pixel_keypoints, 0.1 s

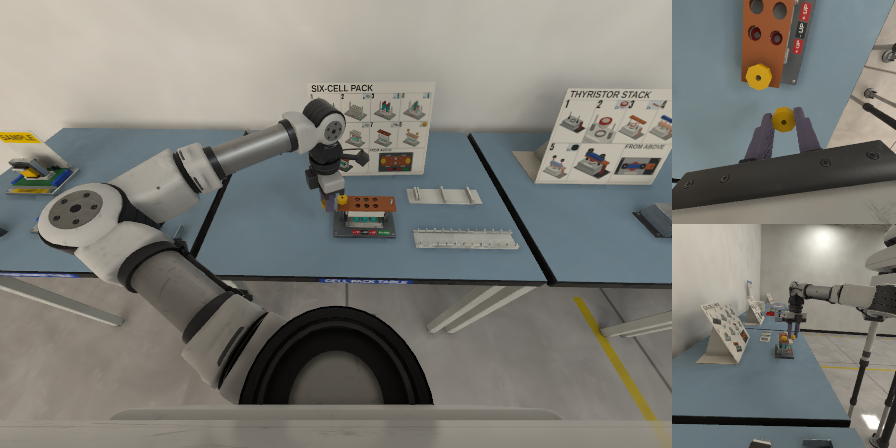R -23 -57 609, 0 59 81, 39 74 -55, 27. Base. Head 0 53. Camera 1409, 0 -60 -80

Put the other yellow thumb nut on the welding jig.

R509413452504466444510472473 B500500500 E500499
